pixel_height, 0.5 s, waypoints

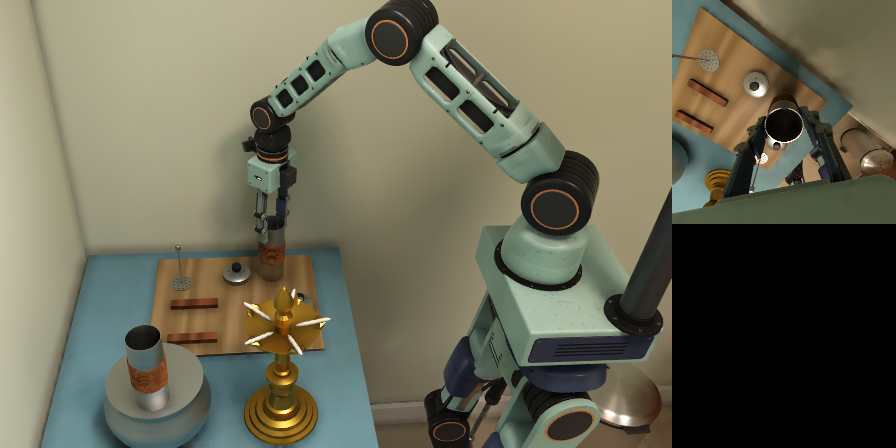R -82 903 1153, 0 100 0, 54 0 84, 56. Base. Camera 1053, 4 61 79, 100 -6 0

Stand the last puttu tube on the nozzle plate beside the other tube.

R269204223500500500488 B500501500
